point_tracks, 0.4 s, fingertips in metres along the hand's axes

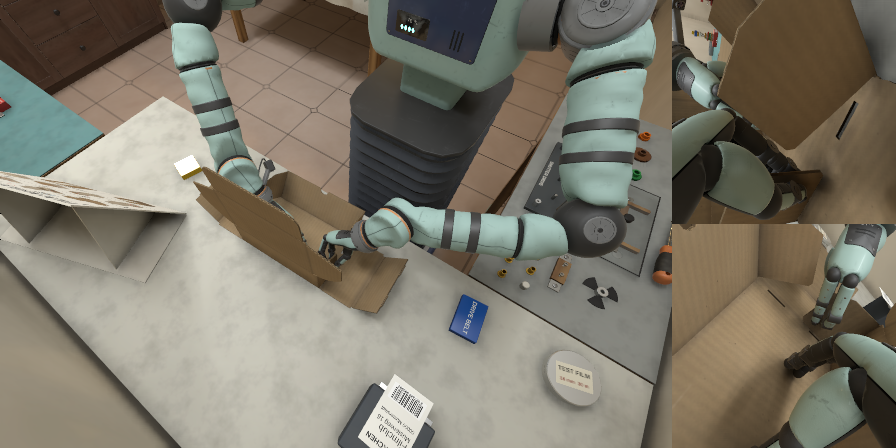R -115 25 761, 3 51 86, 76 54 -35, 81, tips 13 -11 103, 17 89 104, 4 88 103. L -9 88 705, -23 79 57, 85 45 -27, 0, tips 11 -31 104, 17 -41 105, 3 -42 104. Base. Camera 684, -2 -49 -87
0: (278.6, 206.0, 0.658)
1: (273.5, 222.0, 0.779)
2: (302.9, 245.0, 0.744)
3 thumb: (0.013, -0.011, 0.103)
4 index: (0.017, 0.089, 0.104)
5 middle: (0.004, 0.088, 0.103)
10: (344.6, 219.9, 0.636)
11: (334.9, 264.4, 0.702)
12: (327.4, 260.1, 0.707)
13 thumb: (0.011, -0.031, 0.104)
14 index: (0.017, -0.041, 0.105)
15 middle: (0.003, -0.042, 0.104)
base: (0.000, 0.000, 0.000)

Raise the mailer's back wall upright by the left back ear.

0: (278.5, 205.4, 0.655)
1: (272.9, 220.8, 0.776)
2: (302.5, 244.2, 0.742)
4 index: (0.018, 0.090, 0.104)
5 middle: (0.004, 0.091, 0.104)
10: (344.0, 221.7, 0.640)
11: (334.8, 265.7, 0.706)
12: (327.2, 261.5, 0.711)
13 thumb: (0.018, -0.058, 0.090)
14 index: (0.015, -0.022, 0.094)
15 middle: (0.004, -0.035, 0.101)
